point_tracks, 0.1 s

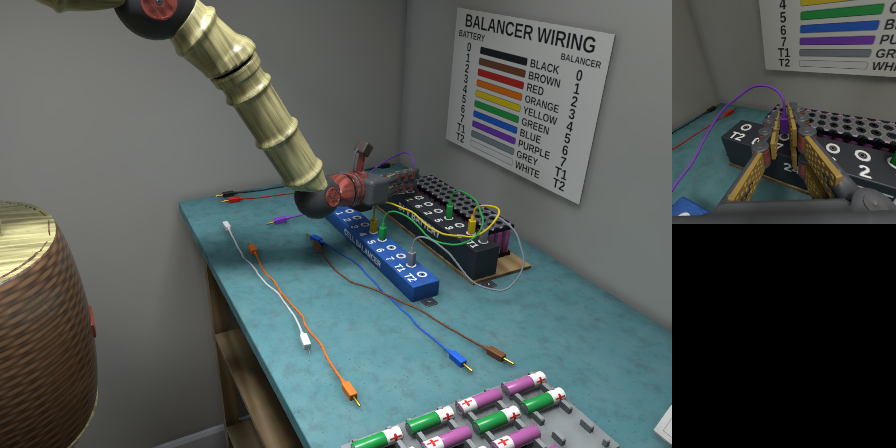R 152 -100 1222, 67 -18 72, 73 30 -61, 11. Base. Camera 576, 0 -89 -45
0: (370.9, 183.9, 1.136)
1: (400.1, 174.8, 1.232)
2: (411.6, 178.3, 1.213)
base: (0.000, 0.000, 0.000)

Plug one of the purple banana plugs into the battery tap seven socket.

0: (370.2, 187.2, 1.138)
1: (401.3, 179.0, 1.231)
2: (408.8, 181.3, 1.219)
